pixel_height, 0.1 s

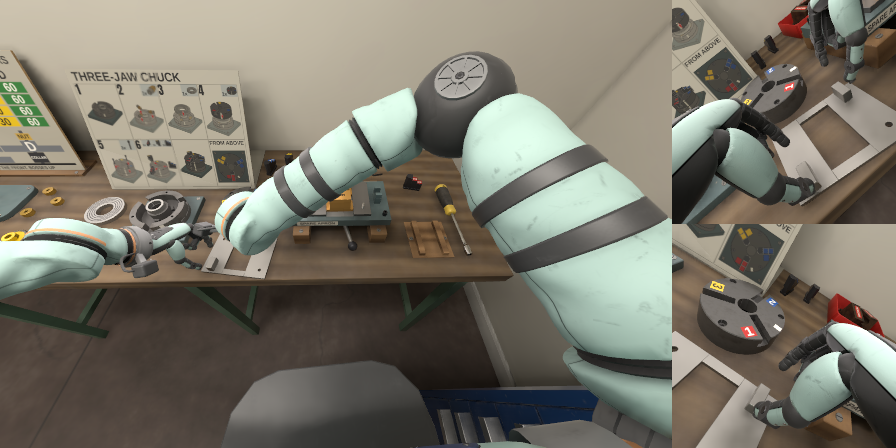R -165 428 297, -26 97 3, 11 0 99, 25, tips 13 13 105, 13 66 105, 5 37 62. L -277 429 234, 26 96 -3, -12 0 -99, 25, tips 13 -13 104, 13 -65 105, 5 -36 62. Base. Camera 490, 1 80 60, 100 -2 0

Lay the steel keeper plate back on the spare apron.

R262232051500500500499t500501500i500500500m500500500 L204256050500500500499t500499500i500501500m500500500 B500500500
